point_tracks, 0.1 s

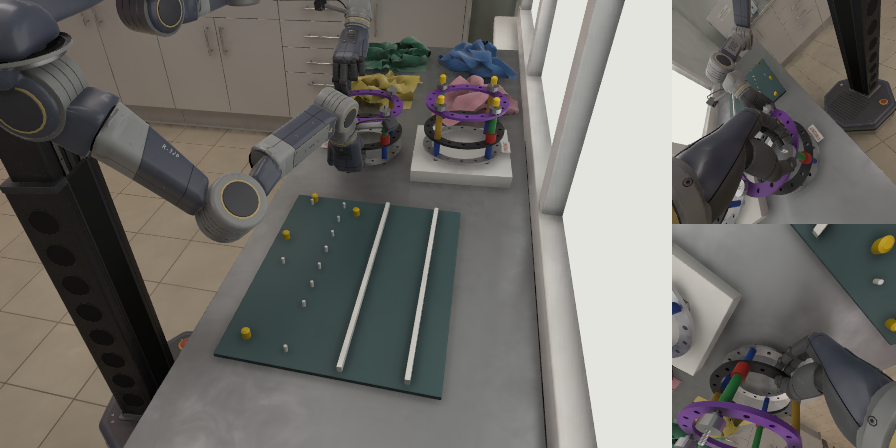R 54 -176 1176, 20 -34 92, -2 94 35, 0, tips 15 39 123, 24 54 125, 6 53 126, -10 43 56, -22 42 51. L 24 -336 1243, 6 79 61, 32 -59 74, 19, tips 16 -29 125, 24 -62 125, 6 -63 126, -10 -42 58, -22 -41 53. Base. Camera 641, -4 -79 -62
0: (348.9, 158.5, 1.066)
1: (358.2, 142.8, 1.173)
2: (357.9, 151.3, 1.180)
3: (0.015, 0.039, 0.123)
4: (0.024, 0.054, 0.125)
5: (0.006, 0.053, 0.126)
6: (-0.010, 0.043, 0.056)
7: (-0.022, 0.042, 0.051)
10: (342.6, 36.7, 1.170)
11: (347.3, 83.2, 1.257)
12: (342.4, 89.4, 1.229)
13: (0.016, -0.029, 0.125)
14: (0.024, -0.062, 0.125)
15: (0.006, -0.063, 0.126)
16: (-0.010, -0.042, 0.058)
17: (-0.022, -0.041, 0.053)
base: (0.000, 0.000, 0.000)

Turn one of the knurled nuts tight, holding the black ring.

0: (348.8, 158.5, 1.066)
1: (358.1, 142.9, 1.173)
2: (357.8, 151.4, 1.180)
3: (0.017, 0.065, 0.112)
4: (0.022, 0.045, 0.121)
5: (0.004, 0.028, 0.107)
10: (343.1, 36.9, 1.169)
11: (348.2, 84.9, 1.249)
12: (341.4, 88.0, 1.236)
13: (0.014, -0.036, 0.123)
14: (0.024, -0.060, 0.124)
15: (0.006, -0.059, 0.124)
16: (-0.010, -0.042, 0.059)
17: (-0.021, -0.041, 0.054)
